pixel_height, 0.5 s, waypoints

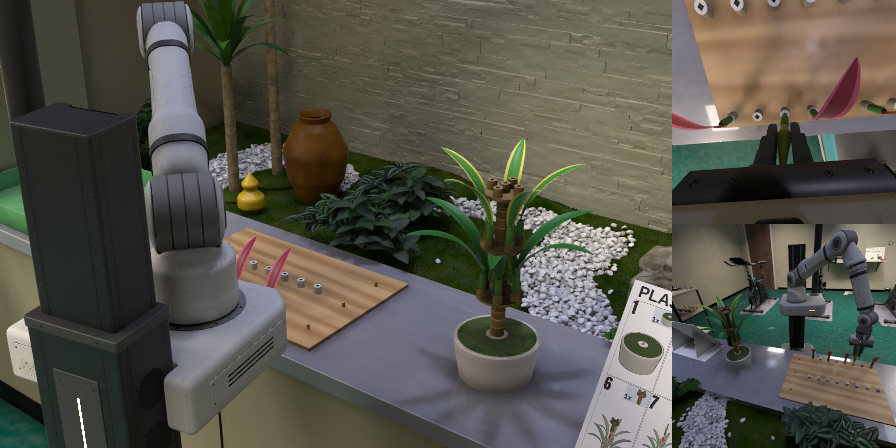R -347 905 1862, 0 100 0, 77 0 -63, 16. Base. Camera 999, -1 41 91, 100 2 0

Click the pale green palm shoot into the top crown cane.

R197211209500500500485 B500500500
